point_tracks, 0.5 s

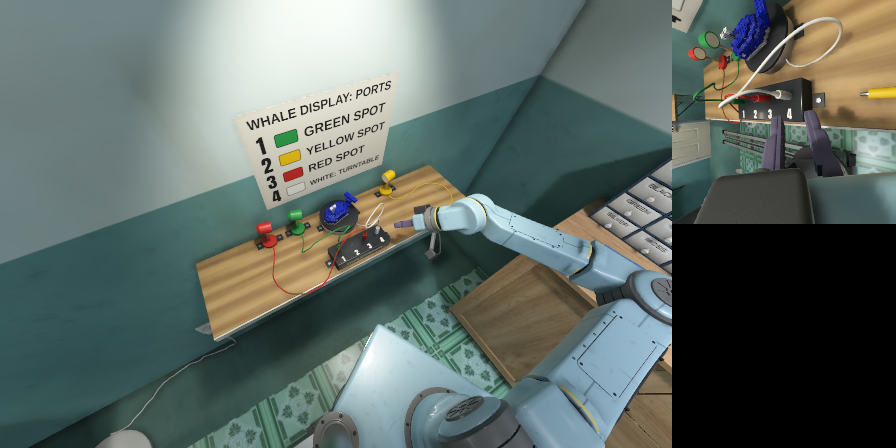R 186 2 715, -72 13 69, 67 -14 73, 21. Base. Head 33 55. Camera 690, 0 -57 -82
0: (439.9, 217.7, 0.633)
1: (395.0, 224.8, 0.700)
2: (401.8, 222.8, 0.730)
base: (0.000, 0.000, 0.000)
head: (0.568, 0.961)

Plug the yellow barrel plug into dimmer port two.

0: (445.0, 209.2, 0.652)
1: (399.9, 218.0, 0.710)
2: (406.0, 221.2, 0.740)
head: (0.566, 0.960)
